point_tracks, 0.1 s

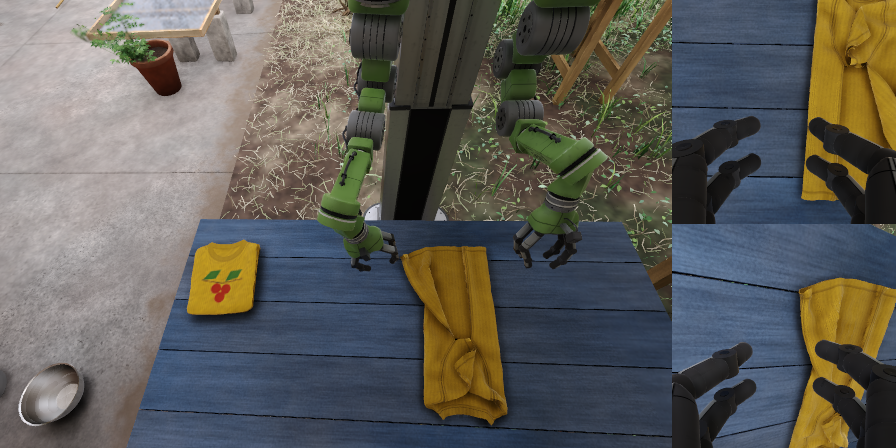R 112 90 894, 42 46 78, 90 -33 -29, 53, tips 18 -34 147, 18 34 147, -18 34 147, -18 -34 146. L 487 83 810, 4 82 57, -100 -1 8, 40, tips 19 28 146, 18 -28 147, -18 -28 146, -18 28 146. Base. Camera 1750, -6 -55 -83
0: (360.7, 237.6, 0.800)
1: (364.6, 260.8, 0.904)
2: (390.1, 252.6, 0.883)
3: (0.018, -0.034, 0.147)
4: (0.018, 0.034, 0.147)
5: (-0.018, 0.034, 0.147)
6: (-0.018, -0.034, 0.146)
10: (553.8, 215.8, 0.741)
11: (524.1, 257.0, 0.812)
12: (550.3, 257.5, 0.807)
13: (0.019, 0.028, 0.146)
14: (0.018, -0.028, 0.147)
15: (-0.018, -0.028, 0.146)
16: (-0.018, 0.028, 0.146)
base: (0.000, 0.000, 0.000)

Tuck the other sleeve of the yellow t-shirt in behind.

0: (361.6, 237.6, 0.802)
1: (366.1, 260.6, 0.905)
2: (389.9, 252.9, 0.885)
3: (0.018, -0.030, 0.147)
4: (0.018, 0.029, 0.147)
5: (-0.018, 0.030, 0.147)
6: (-0.018, -0.030, 0.146)
10: (553.7, 215.8, 0.741)
11: (524.1, 257.0, 0.812)
12: (550.3, 257.5, 0.807)
13: (0.019, 0.029, 0.146)
14: (0.018, -0.029, 0.146)
15: (-0.018, -0.029, 0.146)
16: (-0.018, 0.029, 0.146)
